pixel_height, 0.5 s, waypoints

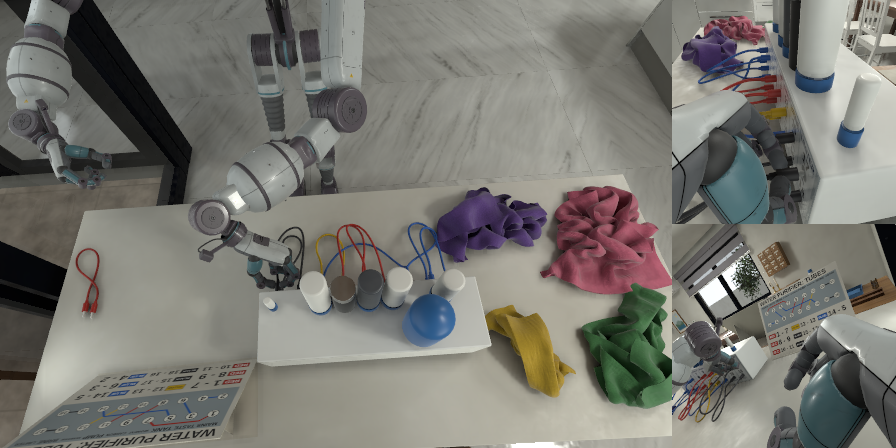R -671 787 548, 90 42 -4, 4 -18 -98, 11, tips 24 36 133, 26 80 136, 9 54 93. L -193 881 245, 7 85 -52, -99 -1 -15, 0, tips 23 -44 133, 28 -71 135, 9 -56 78. Base. Camera 970, -5 90 43, 100 5 0

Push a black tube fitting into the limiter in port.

R108172182500500500500t500500500m500500499 L278292091498487500500t504480489i503520487m500500499
